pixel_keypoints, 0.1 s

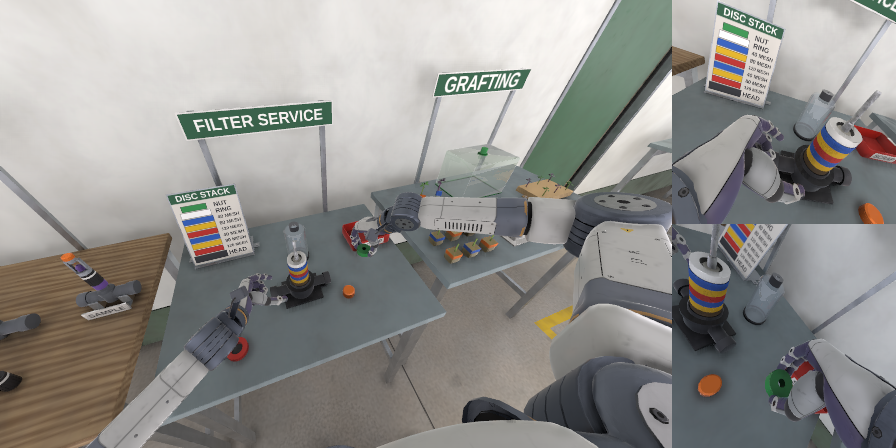R 88 77 706, 0 76 65, -67 -48 57, 35, tips 16 21 124, 23 71 125, 6 71 125, -10 43 56, -22 42 51. L -174 182 638, 63 9 77, 63 51 -58, 50, tips 15 -2 124, 15 -92 125, 6 -43 74, -10 -40 66, -22 -39 59. Base. Camera 648, 0 -76 -65

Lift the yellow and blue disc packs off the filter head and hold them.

R529510548529556548523544539t501519496i499491498m499490497r500500500l501499501 L397602500t500500500i500500500m500500501r500500500l500500500 B500500500
